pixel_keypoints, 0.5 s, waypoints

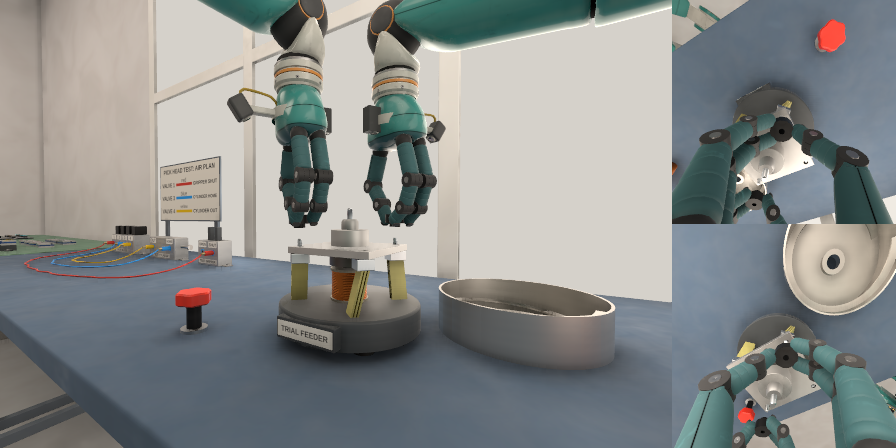R 77 -13 394, 0 100 3, 49 2 -87, 14, tips 0 -16 144, 12 15 146, -12 15 145. L -45 -14 371, 1 100 2, -46 -2 89, 15, tips 0 16 145, 12 -17 146, -12 -15 146. Base. Camera 143, 0 -100 -2

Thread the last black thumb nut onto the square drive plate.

R556370499552506486562507517t500519491i500484494m500484493 L462360502460505484466506519t500490496i500509497m500507497 B500500500
